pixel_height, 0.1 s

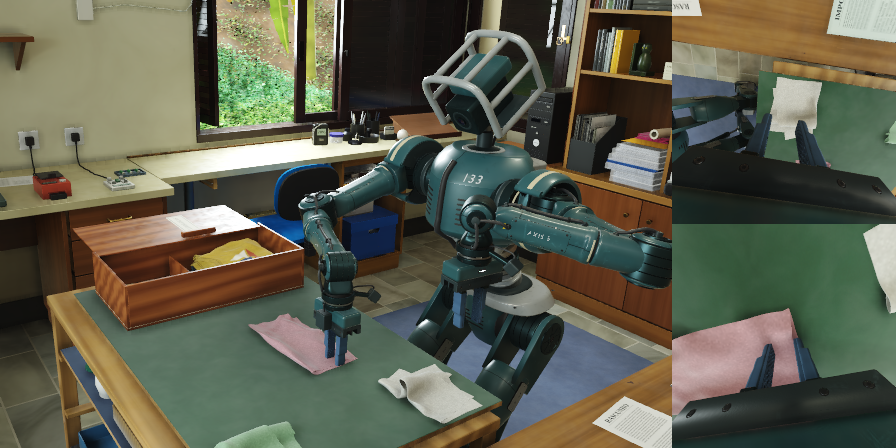R 22 738 1284, -1 100 -1, 58 0 -82, 28. L 270 572 1150, 0 100 0, -86 1 -51, 34. Base. Camera 764, 1 32 95, 100 -3 0

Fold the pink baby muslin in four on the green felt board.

R333355024500500500493 B500500500
